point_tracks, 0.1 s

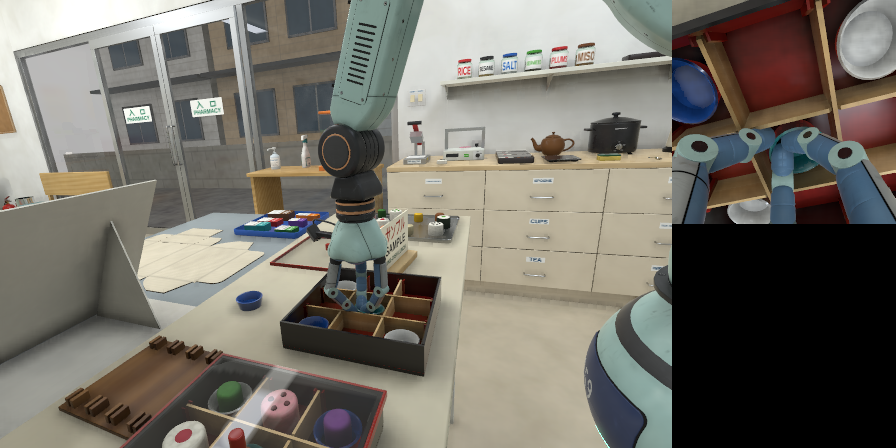R 42 134 563, 8 96 27, 92 -17 35, 4, tips 0 -17 145, 7 3 146, -6 2 146. Base. Camera 320, -7 -96 -27
0: (356.2, 235.2, 0.531)
1: (353.9, 307.0, 0.559)
2: (367.3, 303.2, 0.567)
3: (0.000, -0.017, 0.145)
4: (0.007, 0.003, 0.146)
5: (-0.006, 0.002, 0.146)
base: (0.000, 0.000, 0.000)

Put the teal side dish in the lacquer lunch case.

0: (355.9, 235.7, 0.531)
1: (352.4, 307.7, 0.558)
2: (368.2, 303.3, 0.568)
3: (0.000, -0.022, 0.145)
4: (0.007, 0.004, 0.146)
5: (-0.007, 0.004, 0.146)
